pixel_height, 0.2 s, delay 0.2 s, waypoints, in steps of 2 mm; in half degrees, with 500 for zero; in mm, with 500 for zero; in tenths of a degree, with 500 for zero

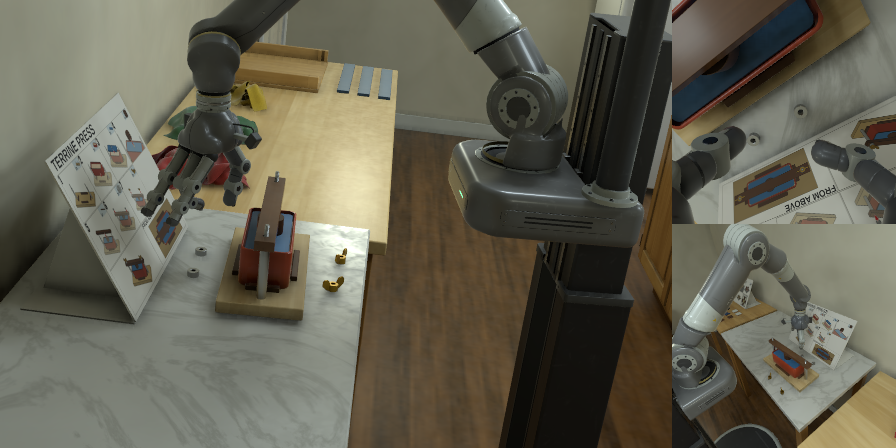R -152 672 1694, 5 100 0, -61 3 -79, 56, tips 0 -46 173, 30 124 157, 0 33 161, -30 125 157. Base. Camera 1654, 4 38 93, 99 -11 0

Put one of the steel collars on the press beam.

R203227467498456498487t500507492i500499501m500497499r500500500 B501500500
